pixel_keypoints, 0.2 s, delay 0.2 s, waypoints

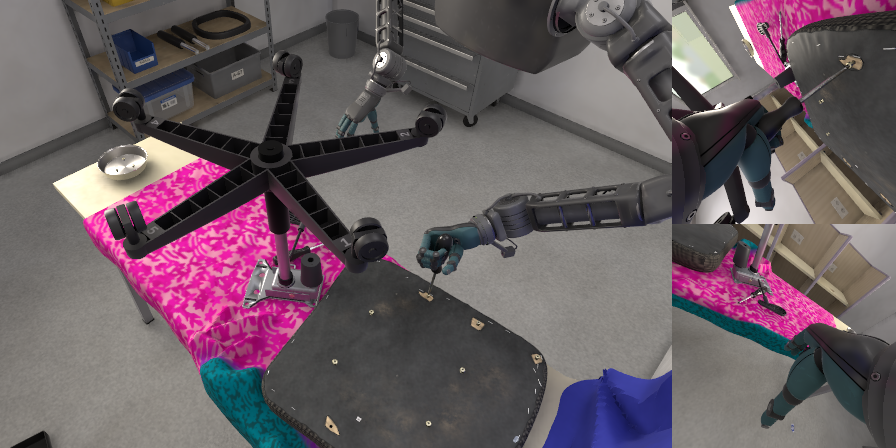R 73 -254 1489, 0 70 71, -81 42 -41, 96, tips 15 -12 123, 21 106 124, 4 106 125, -13 107 122. L 177 104 1012, -56 72 -41, 77 27 -58, 26, tips -23 6 113, 20 -36 72, 5 -34 70, -9 -28 66. Base. Camera 1023, 0 -70 -71

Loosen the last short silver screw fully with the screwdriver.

R525318500539361500508381500t500500500i500500500m500500500r500500500 L614512500593580503577570500t500500500i500500499m500500497r500500496 B500501500
